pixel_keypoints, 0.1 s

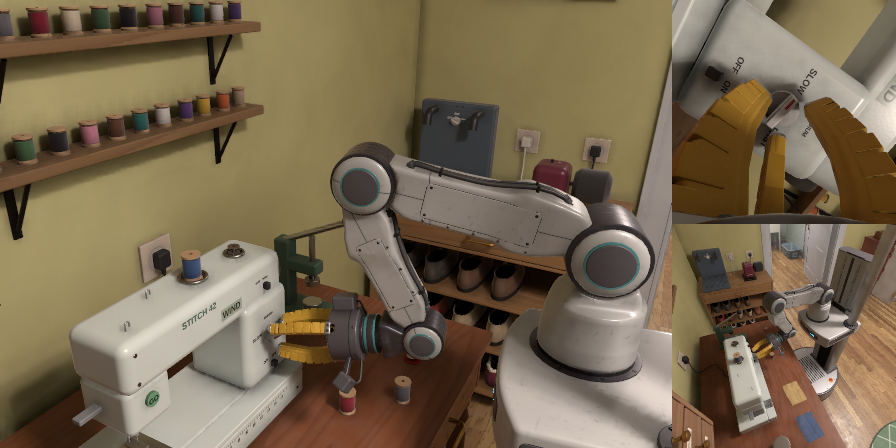R -94 184 987, -95 5 29, -29 -36 -89, 34. Camera 702, 1 -92 -38

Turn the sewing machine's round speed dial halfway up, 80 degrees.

R507662503443663492436658513
